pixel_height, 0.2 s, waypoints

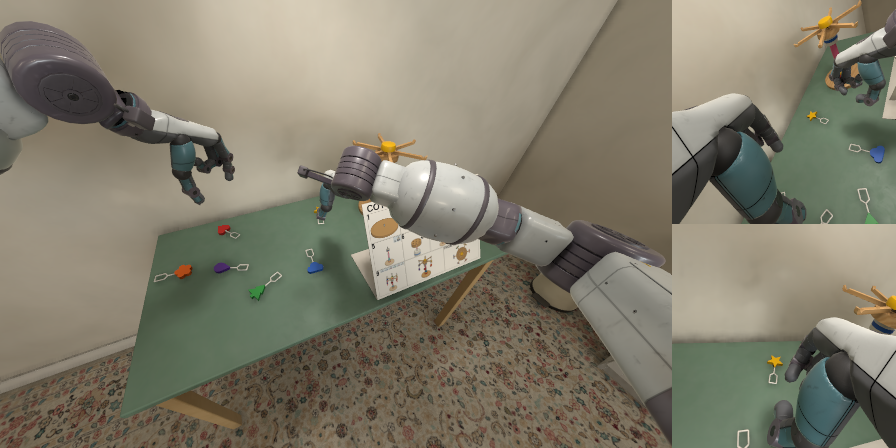R -42 423 517, -34 94 9, 11 -5 99, 15, tips 24 33 133, 26 82 135, 8 54 92. L -272 277 423, 0 100 1, -35 1 -94, 48, tips 21 -11 153, 21 -104 155, 9 -55 93. Base. Head -2 43. Camera 643, 0 69 73, 100 0 0

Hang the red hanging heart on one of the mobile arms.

R305212193502508504501t500500500i500502500m500500500 L213183366500500500499t500500500i501500500m500500500 B500500500
